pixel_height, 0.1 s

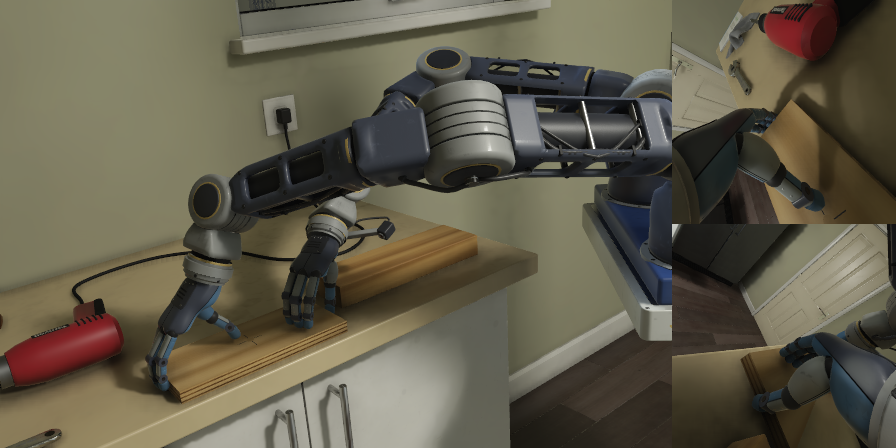R -74 436 875, -12 96 -25, -40 -27 -87, 62, tips 14 1 105, 18 75 106, 3 75 105, -10 77 102. L -235 442 793, 15 98 10, 80 -18 57, 81, tips 13 19 99, 18 -99 98, 3 -99 100, -11 -99 97. Camera 461, -3 32 95, 99 10 0

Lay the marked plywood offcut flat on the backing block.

R313315026500500500489t499502500i500500500m500500500r500500500 L201354019500500499500t500500500i500502501m500502500r500501501
